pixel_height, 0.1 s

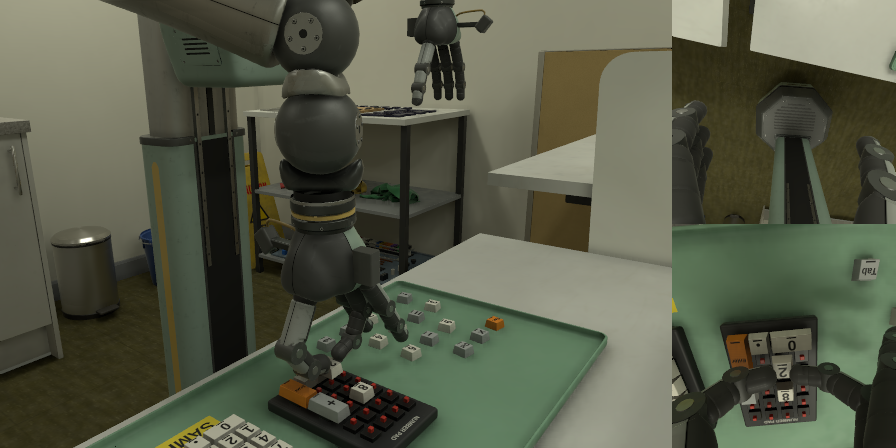R -10 286 500, 3 100 2, 63 -3 77, 10, tips 0 -15 129, 23 89 140, 0 12 130, -23 91 138. L 177 51 1041, 0 100 0, -53 0 -85, 126, tips 0 76 145, 23 -74 147, 0 -74 147, -23 -74 147. Base. Camera 327, 0 27 96, 100 2 0

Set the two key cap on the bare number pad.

R331370035500500500490t500504498i500502499m500496498r500500500 L433093276500500500500 B500500500
